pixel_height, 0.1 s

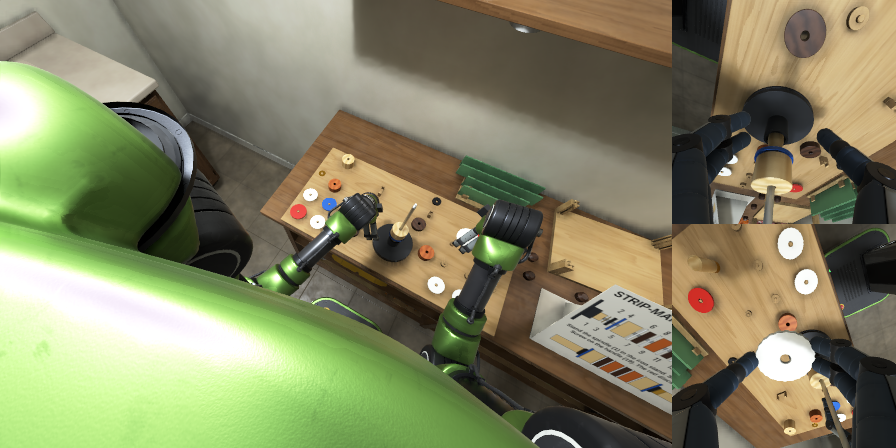R 367 640 242, -4 100 6, -79 0 -61, 51, tips 0 -34 145, 12 34 147, -12 35 147. L 132 774 339, 30 95 -5, 16 0 99, 66, tips 0 42 145, 12 -41 147, -12 -41 147. Base. Camera 911, 0 91 40, 100 0 0

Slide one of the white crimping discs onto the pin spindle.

R457220320500491501484t500508499i500493499m500492499 L353220121501495508501t500501500i500499500m500499500 B500500500
